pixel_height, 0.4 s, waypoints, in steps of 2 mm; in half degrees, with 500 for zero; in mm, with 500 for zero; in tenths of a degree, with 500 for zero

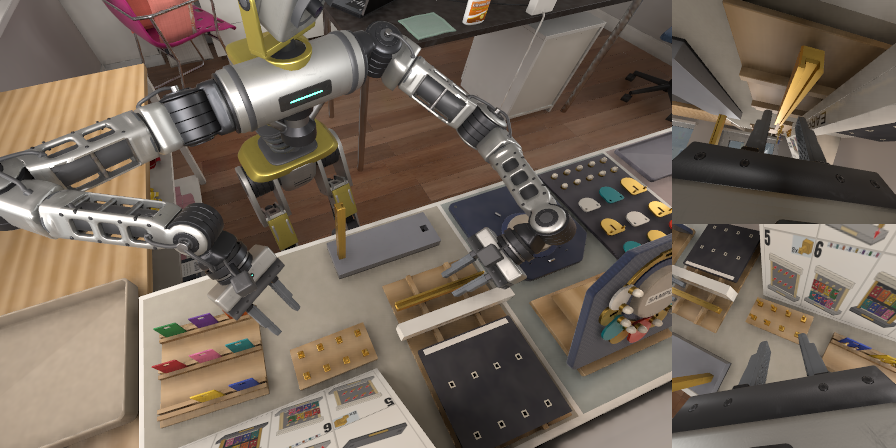R -107 534 165, 50 79 -36, -58 0 -81, 40. L 229 618 258, -70 67 -24, 32 0 -95, 34. Base. Camera 1491, -2 83 55, 100 3 0

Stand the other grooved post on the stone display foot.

R282315479 L437291422499500500500 B500500500
